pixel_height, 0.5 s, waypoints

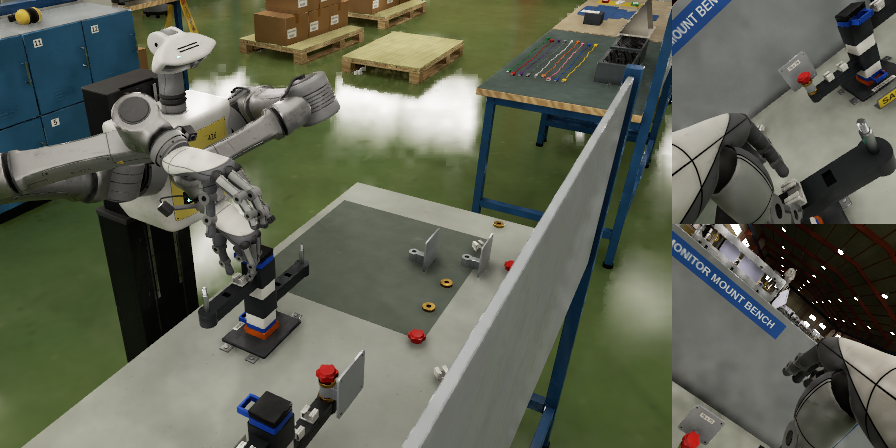R -152 505 883, 35 89 -28, 77 -45 -46, 104, tips 9 -10 133, 25 112 135, 6 113 135, -11 113 131. L -191 735 1080, 3 100 2, -89 2 46, 19, tips 15 -26 134, 16 -75 135, 7 -47 76, -11 -43 71. Base. Camera 940, 1 50 87, 100 -1 0

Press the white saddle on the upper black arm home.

R237222435499499500500t500500500i500500500m500500500r500500500 L238267216500500500500t500500500i500500500m500499504r500500500 B500500500
